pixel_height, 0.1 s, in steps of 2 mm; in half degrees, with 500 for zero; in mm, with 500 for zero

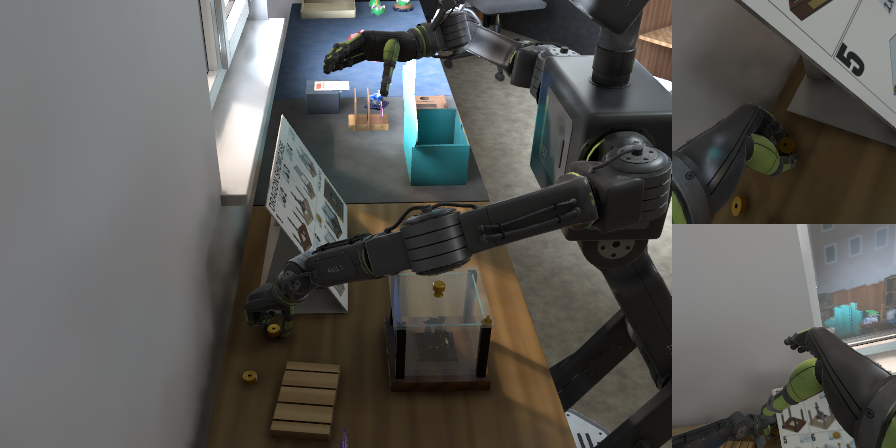R 28 477 1237, -50 47 -72, -86 -35 37, 96, tips 15 -12 123, 21 106 124, 4 106 125, -13 107 122, -28 104 102. L -144 938 1068, 0 100 1, 80 0 -59, 16, tips 15 -26 125, 15 -69 125, 6 -44 75, -10 -40 66, -21 -39 59. Camera 1754, -1 54 84, 100 2 0

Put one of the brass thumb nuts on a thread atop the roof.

R356075639500500500500 L274327408500500500494t500495500i500505500m500500500r500500501l500500500
